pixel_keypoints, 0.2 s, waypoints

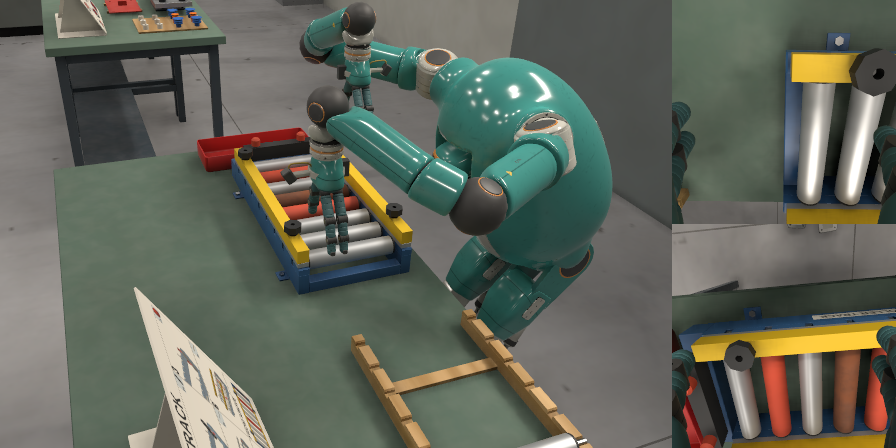R 44 -251 1600, -3 86 51, 33 49 -80, 126, tips 0 -75 146, 12 74 147, -12 74 147. L -21 4 1253, -3 86 51, -33 -49 80, 126, tips 0 75 145, 12 -74 147, -12 -74 147. Base. Camera 796, 3 -86 -51

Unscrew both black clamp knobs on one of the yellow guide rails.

R520269500507326500528359500 L489415500 B512483517
